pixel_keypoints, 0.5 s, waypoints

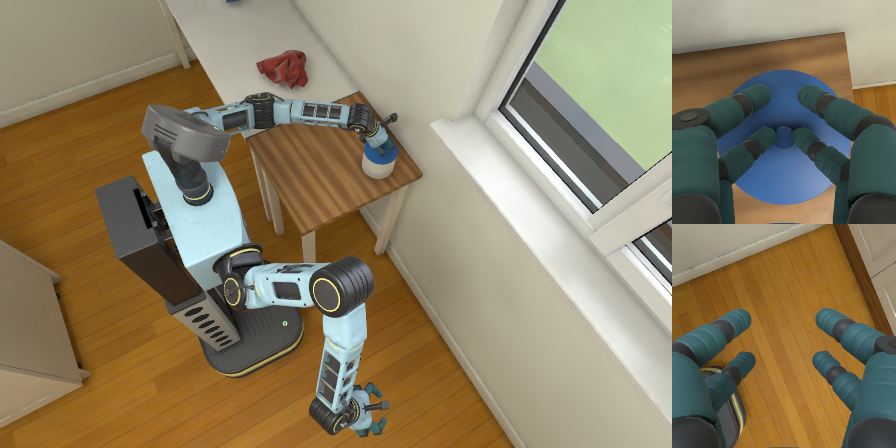R 95 463 1076, 49 32 81, 13 89 -43, 45, tips 19 -31 131, 19 30 131, -19 31 131, -19 -31 131. L 170 -273 1472, 46 20 87, 37 85 -39, 18, tips 19 17 131, 19 -17 131, -19 -14 131, -19 15 131. Base. Camera 2125, 4 -43 -90

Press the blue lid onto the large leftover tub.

R515776500534751501539798498i500500500m500500500r500500500 L534364510551392508545376510t500500500i500500500m500510497r500490496 B500500500
